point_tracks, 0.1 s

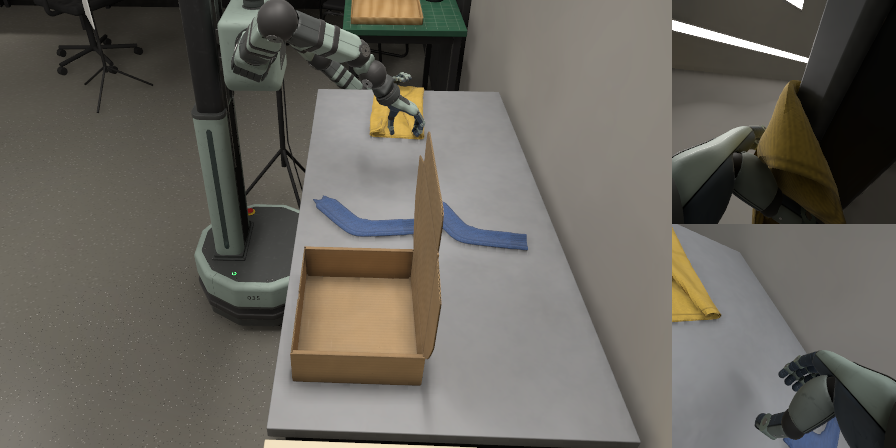R 186 -257 1570, 0 78 63, 99 -8 11, 50, tips 12 8 104, 18 70 105, 3 70 105, -11 71 102. L 241 -470 2078, 46 73 -51, -12 62 78, 81, tips 13 25 95, 18 -102 97, 3 -103 97, -11 -104 93. Base. Camera 1702, 0 -78 -63
0: (406.2, 89.3, 1.495)
1: (390.2, 130.4, 1.566)
2: (415.1, 128.7, 1.574)
3: (0.012, 0.008, 0.104)
4: (0.018, 0.070, 0.105)
5: (0.003, 0.070, 0.105)
6: (-0.011, 0.071, 0.102)
10: (384.6, 74.7, 2.140)
11: (398.4, 105.0, 2.117)
12: (404.1, 83.0, 2.039)
13: (0.013, 0.025, 0.095)
14: (0.018, -0.102, 0.097)
15: (0.003, -0.103, 0.097)
16: (-0.011, -0.104, 0.093)
base: (0.000, 0.000, 0.000)

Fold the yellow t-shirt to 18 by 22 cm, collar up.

3: (0.013, 0.008, 0.104)
10: (384.2, 74.5, 2.142)
11: (397.9, 104.7, 2.120)
12: (403.6, 82.8, 2.042)
13: (0.013, 0.019, 0.099)
14: (0.018, -0.090, 0.104)
15: (0.003, -0.092, 0.104)
16: (-0.011, -0.092, 0.101)
